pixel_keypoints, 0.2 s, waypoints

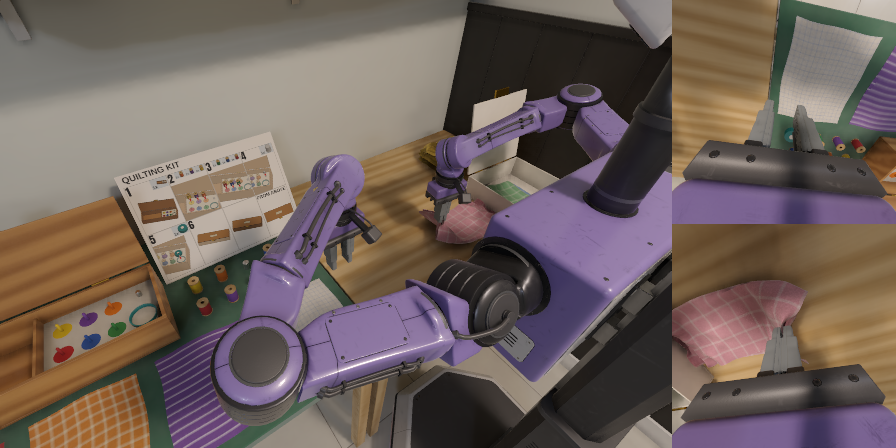R 302 -24 962, 5 73 68, -92 31 -26, 2. L 7 74 719, 2 74 67, -84 37 -38, 29. Base. Camera 717, -2 -74 -67

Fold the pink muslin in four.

R613428490607479489602481492 L501487500 B500500500
